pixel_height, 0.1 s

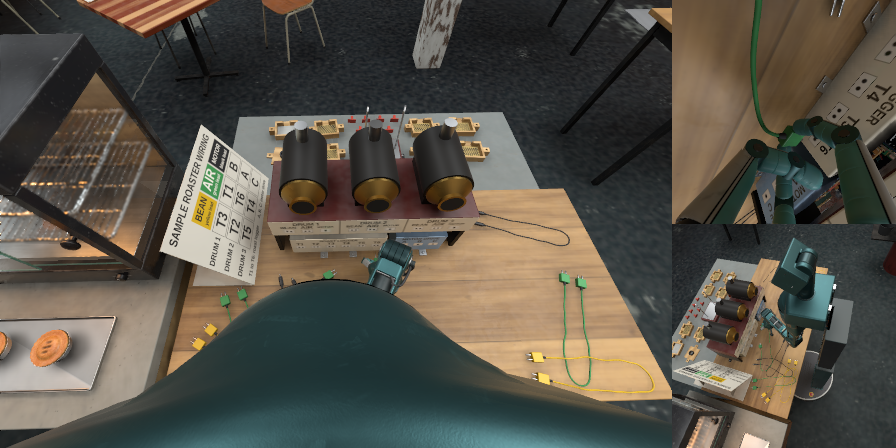R 131 807 309, -1 84 54, -3 -54 84, 31, tips 0 30 106, 18 11 151, -17 10 150. Base. Head -3 60. Camera 852, 0 87 50, 100 0 0

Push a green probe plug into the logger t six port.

R378264049500500500485t500500500i485492492m515492492 B500500500
